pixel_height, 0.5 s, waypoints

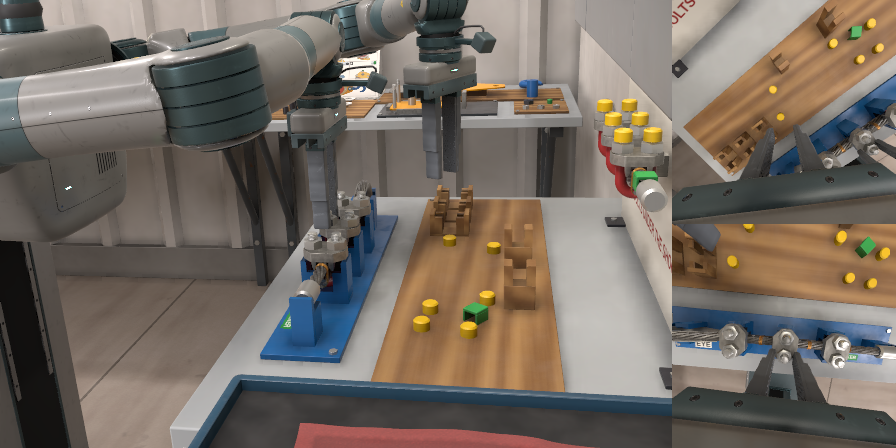R -37 357 1079, -1 100 0, -26 0 -97, 32. L 148 316 1162, 0 100 0, -67 0 -75, 35. Camera 447, -2 33 95, 100 6 0

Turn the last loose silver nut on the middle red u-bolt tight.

R325215090501500499468 L442166131
